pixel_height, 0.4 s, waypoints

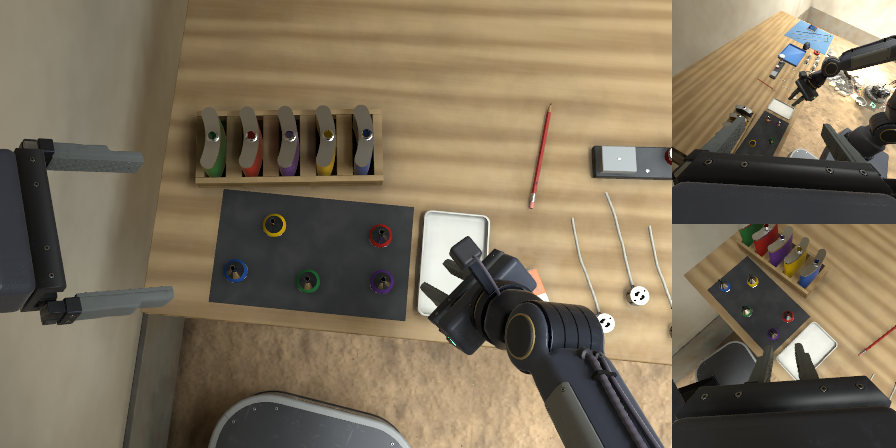R 132 847 103, -32 88 35, 71 -2 71, 30. L -159 546 109, 77 62 14, 29 -14 -95, 110. Camera 1030, 0 98 20, 100 0 0

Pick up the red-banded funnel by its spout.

R382224081459495461498 L137226483500500500500
